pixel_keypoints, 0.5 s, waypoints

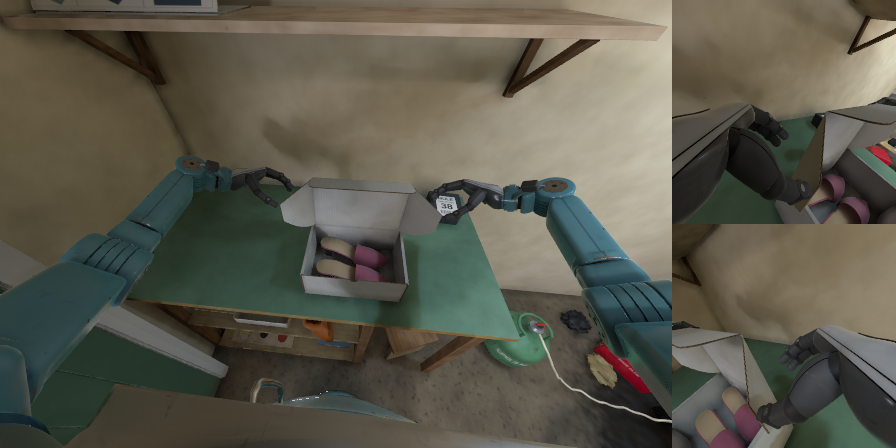R 288 -50 610, -84 47 28, -18 -72 67, 64, tips 15 7 125, 21 86 125, 4 87 125. L -156 -85 640, 79 59 17, -38 68 -63, 65, tips 15 -7 125, 21 -86 125, 4 -87 126. Base. Head 6 48. Camera 1476, 0 -67 -74

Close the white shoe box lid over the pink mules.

R624420517591474516575444522t501500499i500501500m500500500 L433402503459458511472434500t500500500i500500500m500500500 B500500500 E501500
